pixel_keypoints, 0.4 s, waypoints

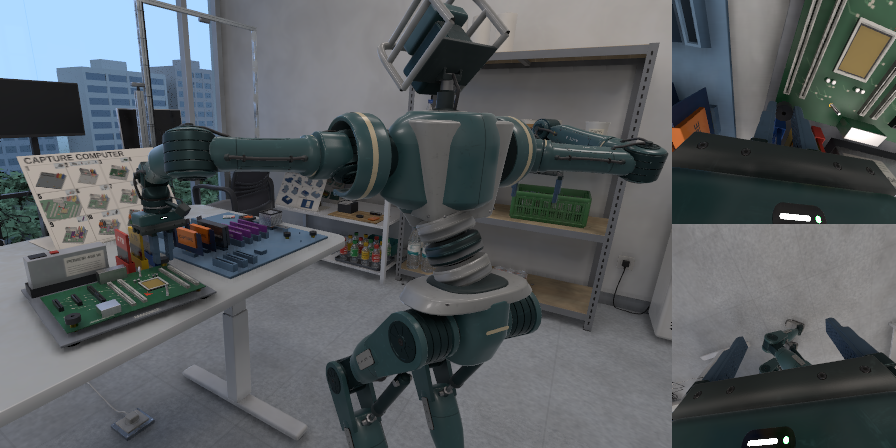R 635 -90 1242, -4 96 29, 77 21 -60, 110. L -435 83 973, -2 96 28, -62 21 -76, 22. Base. Camera 413, 3 -96 -28

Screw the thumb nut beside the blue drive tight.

R702401500 L322479500323554488331542511 B500500500
